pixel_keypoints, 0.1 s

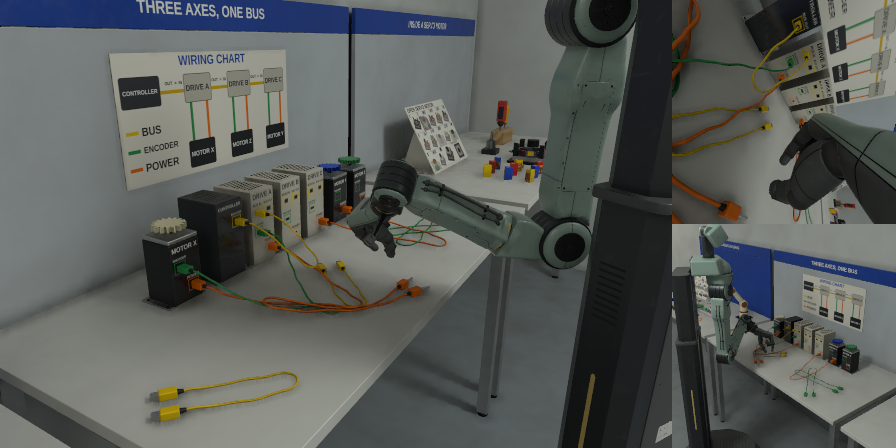R 102 54 1195, 40 64 66, -68 -27 68, 15, tips 19 33 149, 21 80 150, 8 52 89, -13 48 80. Base. Camera 521, 0 -95 -32

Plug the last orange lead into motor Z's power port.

R529502478554550488544545483t499500500i500500500m500499500r500500500 B500500500
